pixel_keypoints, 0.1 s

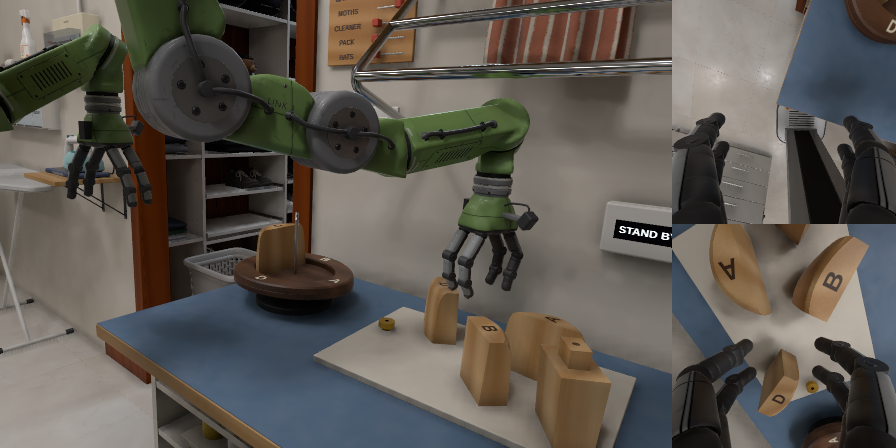R 241 98 797, -5 98 21, -88 5 -48, 68, tips 18 -42 147, 18 42 147, -18 42 147, -18 -42 147. L -423 -54 889, -4 98 21, 92 12 -37, 126, tips 18 74 147, 18 -74 147, -18 -74 147, -18 74 147. Base. Camera 403, 4 -98 -21

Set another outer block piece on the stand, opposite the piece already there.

R685490469693592477657605462t500499500i500500500m500500500r500500500 B500500500
